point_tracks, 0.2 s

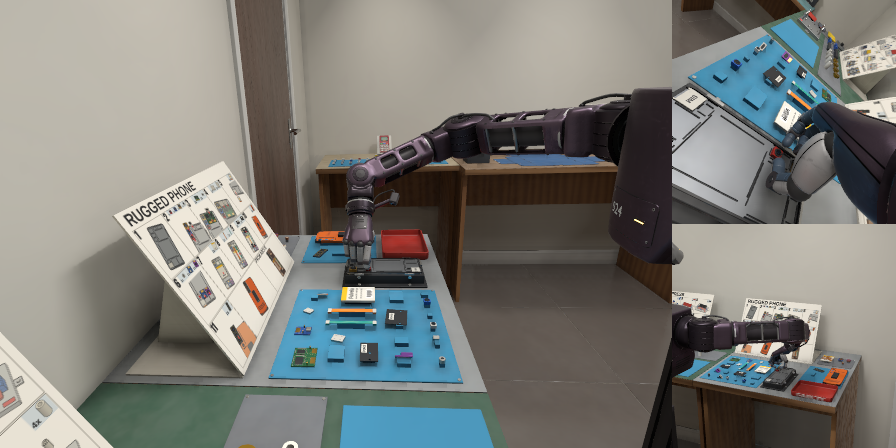R 69 95 879, 8 95 32, -15 33 -93, 8, tips 15 24 91, 15 54 92, 5 36 62, -9 34 55, -18 33 49. Base. Camera 411, -4 -95 -32
0: (362.8, 214.5, 0.841)
1: (366.5, 263.2, 0.892)
2: (365.5, 268.5, 0.866)
3: (0.015, 0.024, 0.091)
4: (0.015, 0.054, 0.092)
5: (0.005, 0.036, 0.062)
6: (-0.009, 0.034, 0.055)
7: (-0.018, 0.033, 0.049)
base: (0.000, 0.000, 0.000)

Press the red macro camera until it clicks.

0: (365.0, 213.2, 0.848)
1: (366.0, 261.6, 0.900)
2: (365.8, 266.9, 0.873)
3: (0.015, 0.025, 0.091)
4: (0.015, 0.053, 0.092)
6: (-0.009, 0.034, 0.056)
7: (-0.017, 0.033, 0.050)
